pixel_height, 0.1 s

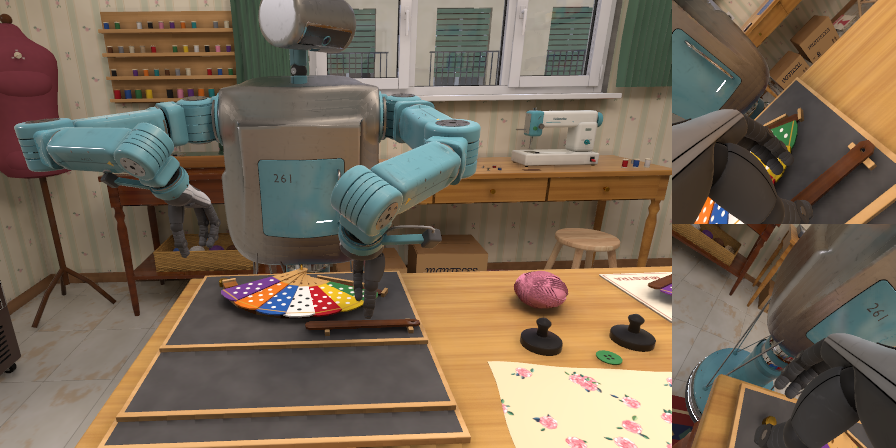R -278 283 764, -1 100 0, 37 0 93, 42, tips 15 18 125, 21 75 126, 4 75 126. L 46 325 607, -1 100 0, 3 0 -100, 41, tips 15 -19 124, 22 -74 125, 4 -75 125. Base. Camera 385, 0 30 95, 100 1 0

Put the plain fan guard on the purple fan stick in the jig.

R194244102500500500501t500500500i500500500m500500500 L368304054500500499500t500500500i500500500m500500500 B500500500
